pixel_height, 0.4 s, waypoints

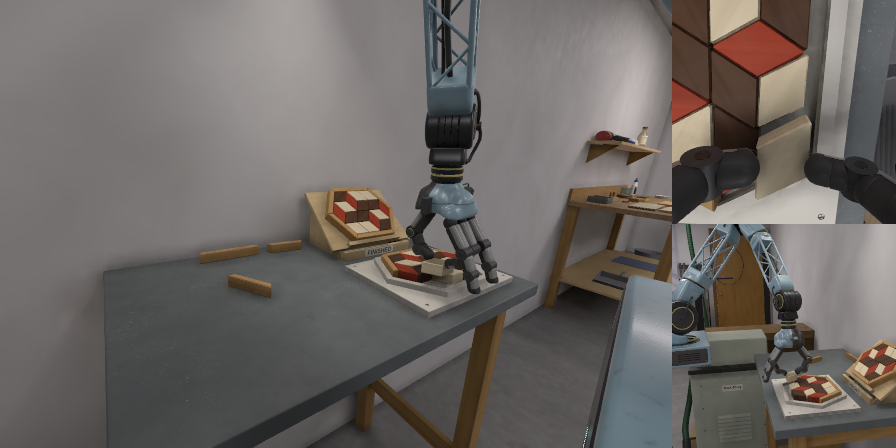R 237 225 619, 9 99 7, 60 0 -80, 30, tips 0 -29 158, 30 99 175, 0 24 161, -30 97 176. Base. Camera 295, 2 24 97, 100 -7 0

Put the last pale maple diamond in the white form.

R437270049500500499485t500503498i500504498m500495498r500506496
